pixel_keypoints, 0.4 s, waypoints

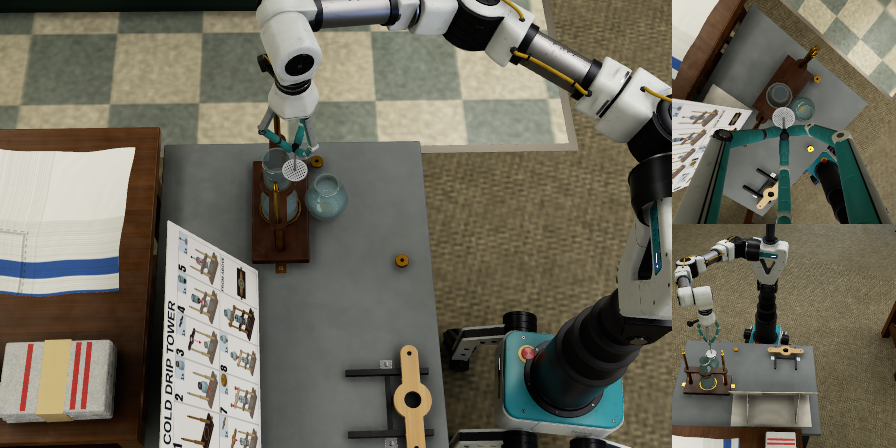R -76 -143 1493, -3 44 90, 99 -13 10, 8, tips 0 -10 198, 10 6 198, -8 5 199. Camera 1614, 3 -44 -90

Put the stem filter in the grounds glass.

R435309511429364510447362510t500518493i478486489m522486490
